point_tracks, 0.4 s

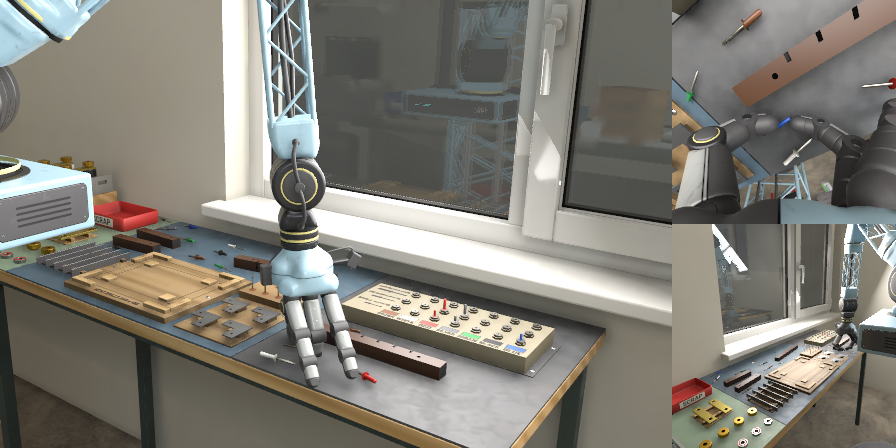R -51 202 1131, 3 96 26, 37 24 -90, 14, tips 0 -19 157, 30 124 157, 0 18 160, -30 125 157. Camera 509, 2 -96 -27
0: (300.5, 277.8, 1.099)
1: (300.3, 343.6, 1.146)
2: (307.1, 351.8, 1.116)
3: (0.000, -0.019, 0.157)
4: (0.030, 0.124, 0.157)
5: (0.000, 0.018, 0.160)
6: (-0.030, 0.125, 0.157)

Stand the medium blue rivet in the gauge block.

0: (300.5, 278.8, 1.099)
1: (301.0, 345.4, 1.143)
2: (306.6, 352.2, 1.118)
3: (0.000, -0.016, 0.158)
5: (0.000, 0.014, 0.160)
